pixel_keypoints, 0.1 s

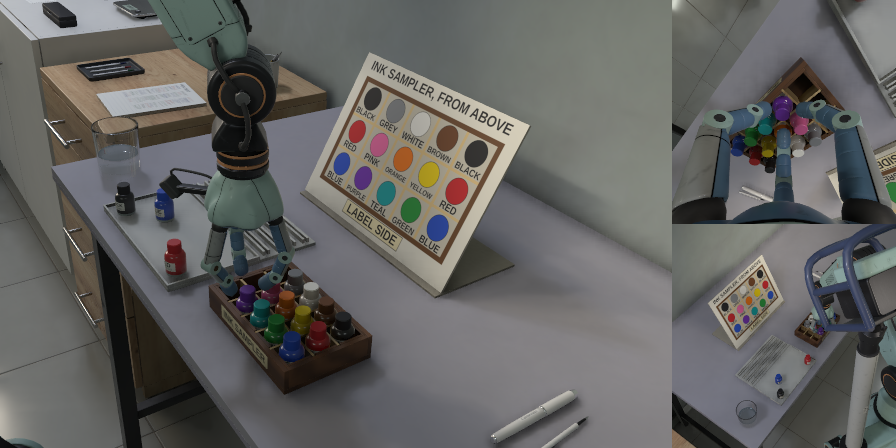R -114 66 899, -4 86 50, 65 -36 67, 33, tips 0 -25 147, 21 12 146, -21 12 146. Base. Camera 1343, 4 -86 -51

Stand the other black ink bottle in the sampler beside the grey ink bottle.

R393422516380562514412536517t500499500i501501500m498501500 B500500500
